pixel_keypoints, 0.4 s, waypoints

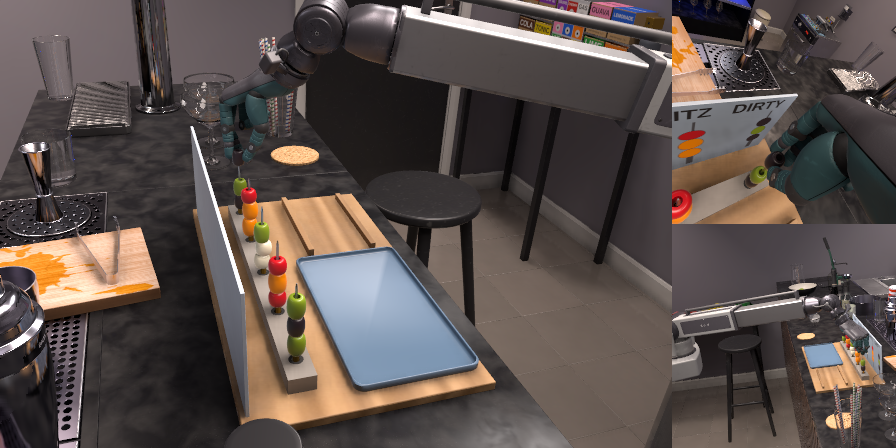R -143 -109 913, -12 93 35, -84 -28 46, 9, tips 15 36 122, 24 62 123, 6 57 122, -8 30 66, -17 31 59. Base. Camera 471, 4 -88 -47

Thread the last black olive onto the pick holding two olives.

R411294512410414514401409509t502507498i499495499m500499500r500500499l501500501 B500500500
